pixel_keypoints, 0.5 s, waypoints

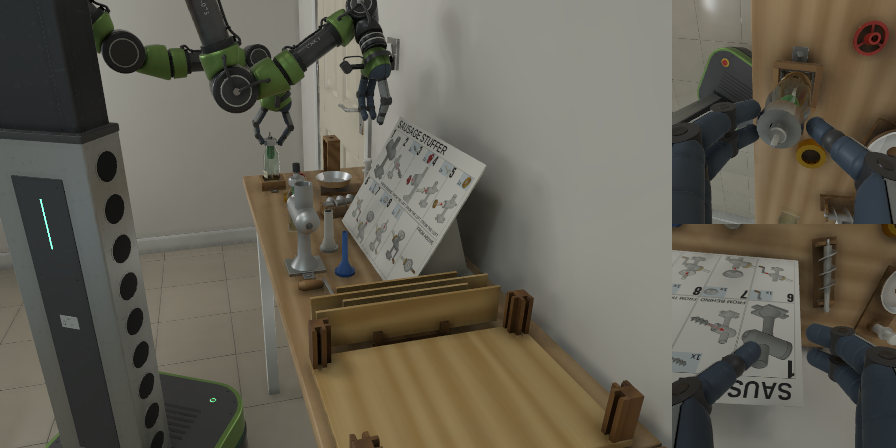R 91 -257 1269, 1 92 40, -41 -36 84, 37, tips 0 -28 145, 12 26 147, -12 26 147. L -192 -251 1591, -16 92 36, 96 7 27, 38, tips 0 28 146, 12 -28 146, -12 -27 147. Base. Camera 545, -1 -92 -40

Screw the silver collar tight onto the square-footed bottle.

R539258500544341498531333502t500500500i500501500m500501500 L439314492439375491430371508t500464482i500529489m500529489 B500500500
